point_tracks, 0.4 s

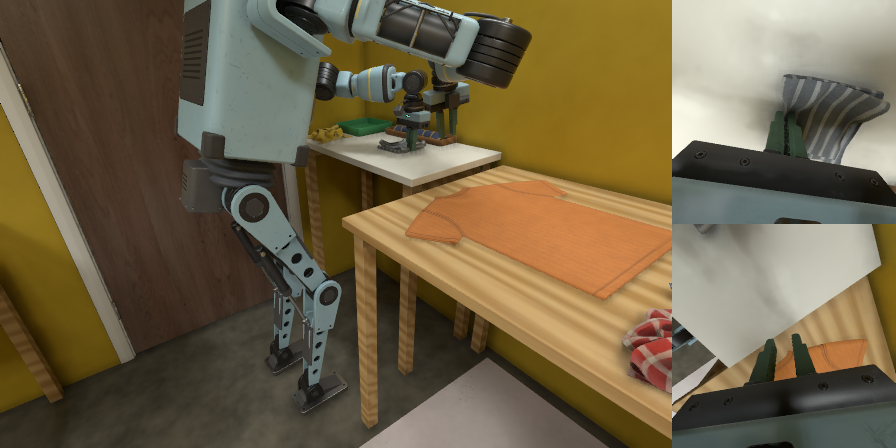R 315 -260 988, 21 83 53, 95 -29 9, 23. L 258 -263 1196, 4 88 47, -53 -38 76, 3. Base. Camera 1127, -6 -89 -44
0: (444.5, 87.3, 0.925)
1: (439.3, 133.0, 0.986)
2: (453.3, 128.9, 0.990)
10: (412.5, 109.7, 1.140)
11: (408.0, 145.3, 1.205)
12: (412.7, 146.7, 1.187)
base: (0.000, 0.000, 0.000)

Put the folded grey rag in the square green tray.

0: (444.6, 87.4, 0.926)
1: (439.3, 133.1, 0.987)
2: (453.4, 129.0, 0.990)
10: (411.7, 107.2, 1.138)
11: (407.8, 142.8, 1.205)
12: (412.7, 144.2, 1.187)
